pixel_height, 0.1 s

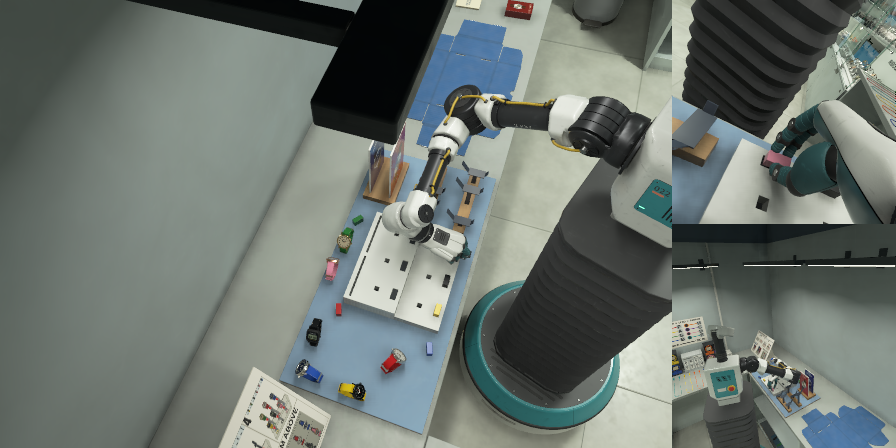R 226 1336 664, 25 97 7, 90 -21 -39, 10, tips 15 34 124, 23 58 126, 6 60 124, -10 43 56, -22 41 51. Base. Camera 1397, -6 87 49, 100 7 0

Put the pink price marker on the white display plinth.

R453249061500500500490t501512497i499493498m500495498r500499500l501499501
